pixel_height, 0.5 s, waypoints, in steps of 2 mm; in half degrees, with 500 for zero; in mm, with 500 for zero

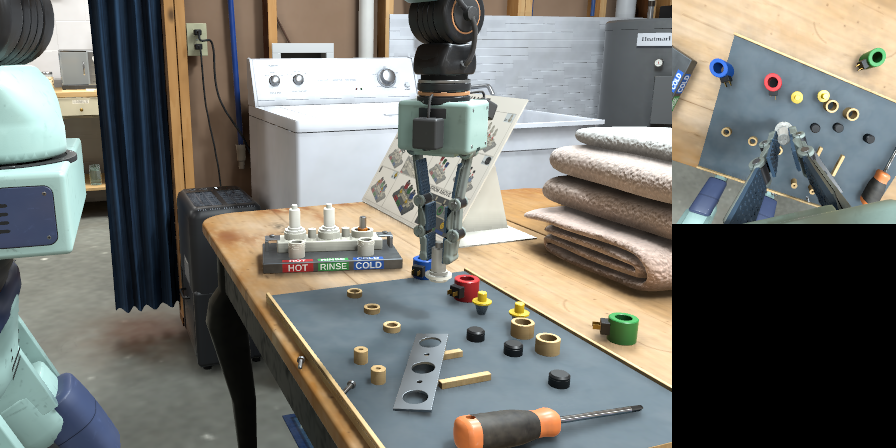R 131 241 823, 1 100 0, 83 -1 -56, 18. Camera 1112, 0 25 97, 100 0 0

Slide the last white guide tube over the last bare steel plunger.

R412192460500500501496
